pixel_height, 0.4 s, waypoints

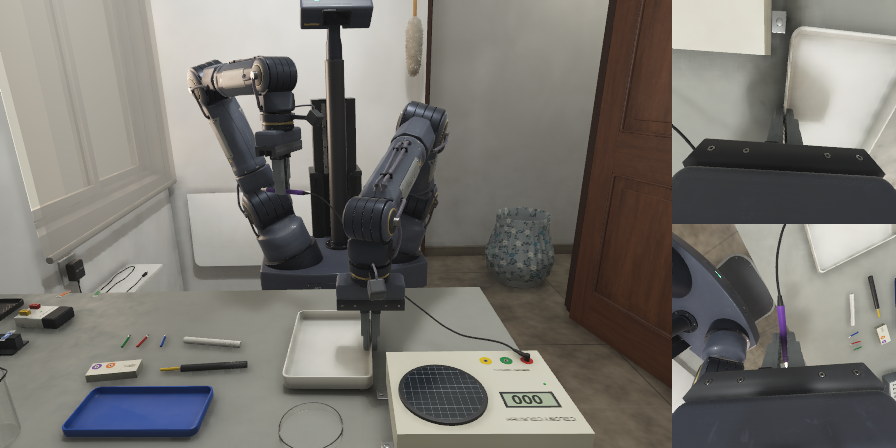R -118 206 888, 0 100 0, -39 0 -92, 9. L 46 430 654, 0 100 0, -100 0 5, 2. Camera 454, -1 31 95, 100 3 0

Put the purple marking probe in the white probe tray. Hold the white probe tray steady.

R281187248500500500491 L371342020500500500526
